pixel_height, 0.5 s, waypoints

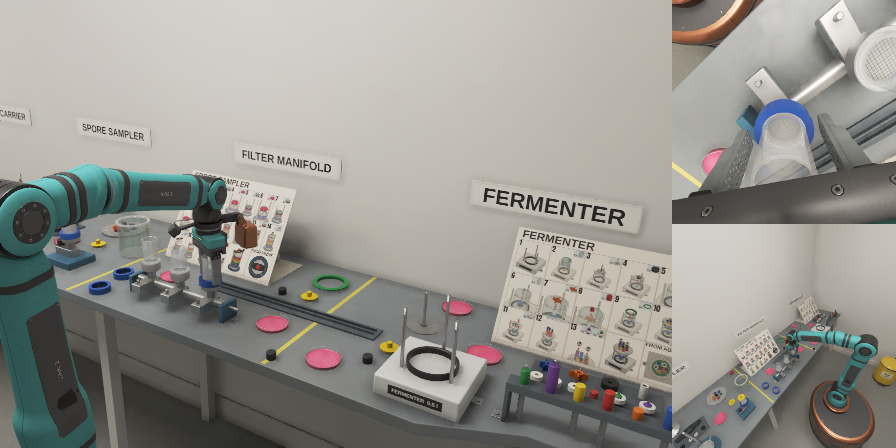R -311 632 1388, 0 100 0, -57 1 82, 70. Base. Camera 745, 1 33 94, 100 -3 0

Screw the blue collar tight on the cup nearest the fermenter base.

R209274112500485500478 B500500500
